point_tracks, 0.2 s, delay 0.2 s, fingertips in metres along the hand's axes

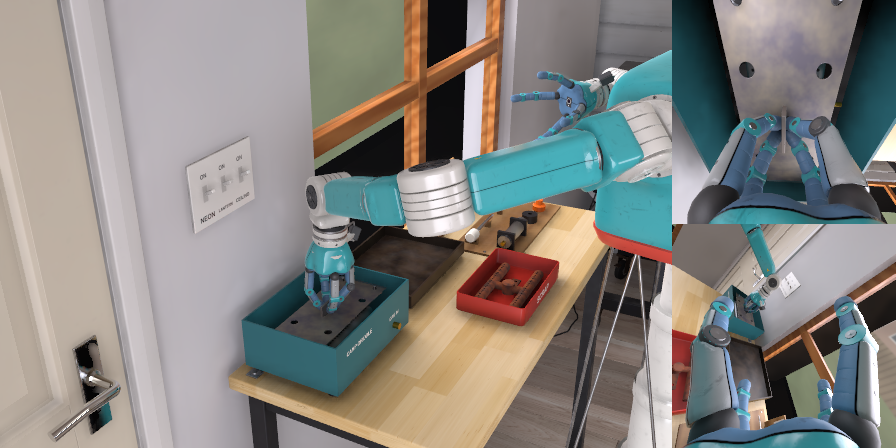R 404 -226 1567, -88 29 -38, -47 -44 76, 126, tips 0 -73 123, 72 0 123, 0 72 123, -72 0 123. L -13 143 1417, -2 91 42, 97 -9 24, 6, tips 0 10 123, 10 0 123, 0 -10 123, -10 0 123. Base. Camera 824, -4 -90 -42
0: (584.9, 95.2, 1.612)
1: (564.4, 121.6, 1.511)
2: (515.0, 97.3, 1.623)
3 thumb: (0.000, -0.073, 0.123)
4 index: (0.072, 0.000, 0.123)
5 middle: (0.000, 0.072, 0.123)
6 ring: (-0.072, 0.000, 0.123)
10: (328.9, 242.9, 1.367)
11: (334.9, 302.1, 1.420)
12: (320.8, 303.7, 1.414)
13 thumb: (0.000, 0.010, 0.123)
14 index: (0.010, 0.000, 0.123)
15 middle: (0.000, -0.010, 0.123)
16 ring: (-0.010, 0.000, 0.123)
base: (0.000, 0.000, 0.000)

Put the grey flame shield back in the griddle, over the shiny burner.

0: (584.7, 95.2, 1.612)
1: (564.1, 121.7, 1.511)
2: (514.8, 97.3, 1.623)
10: (328.8, 243.6, 1.367)
11: (339.0, 302.4, 1.422)
12: (316.7, 305.0, 1.413)
13 thumb: (0.000, 0.018, 0.122)
14 index: (0.018, 0.000, 0.123)
15 middle: (0.000, -0.017, 0.123)
16 ring: (-0.017, 0.000, 0.123)
